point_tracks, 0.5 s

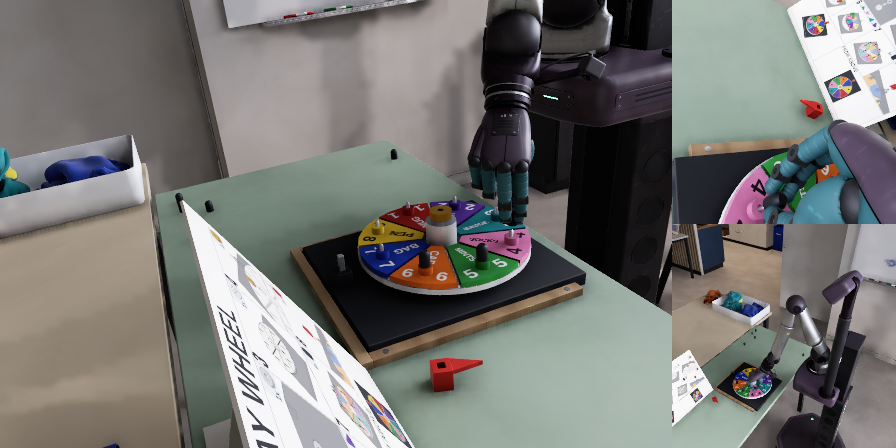R 241 -17 745, 12 89 45, -35 46 -82, 7, tips 15 33 124, 24 55 125, 7 56 125, -10 43 56, -22 42 51. Base. Camera 448, -12 -89 -45
0: (514.1, 125.5, 0.691)
1: (512.7, 206.3, 0.757)
2: (511.0, 215.2, 0.734)
3: (0.015, 0.033, 0.124)
4: (0.024, 0.055, 0.125)
5: (0.007, 0.056, 0.125)
6: (-0.010, 0.043, 0.056)
7: (-0.022, 0.042, 0.051)
base: (0.000, 0.000, 0.000)

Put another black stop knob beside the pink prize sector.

0: (514.1, 139.0, 0.700)
1: (512.5, 218.9, 0.762)
2: (511.2, 225.6, 0.745)
3: (0.015, 0.040, 0.122)
4: (0.023, 0.052, 0.124)
5: (0.006, 0.051, 0.123)
6: (-0.010, 0.043, 0.055)
7: (-0.021, 0.041, 0.052)
